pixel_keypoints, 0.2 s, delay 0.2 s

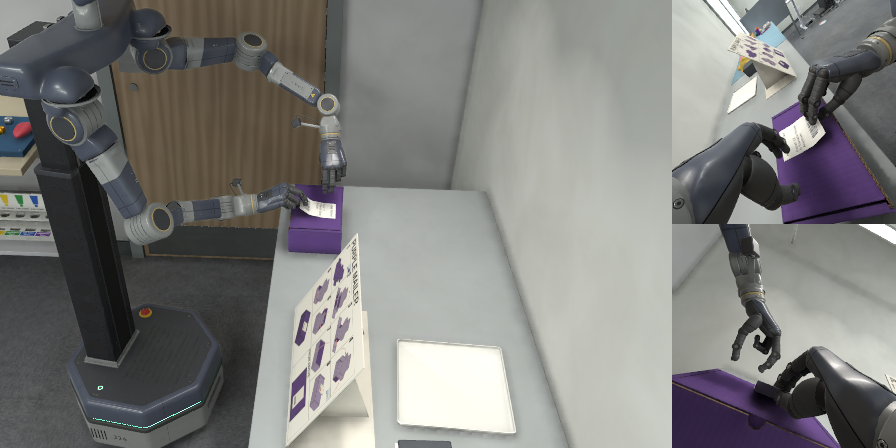R -101 -65 1900, 80 30 52, 58 -61 -54, 0, tips 15 40 124, 23 51 125, 7 52 125, -10 43 56, -22 42 51. L -29 -122 1948, -4 80 60, -15 -60 79, 44, tips 15 -17 125, 24 -76 125, 6 -77 125, -10 -40 66, -22 -39 60. Base. Camera 2001, 4 -80 -60

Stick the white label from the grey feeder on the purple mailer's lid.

R433448500464472501467466502t501508497i499494497m499496498r500500500l501499501 L491416477488456480491477476t500500500i500500500m500500500r500500500l500500500 B500500500
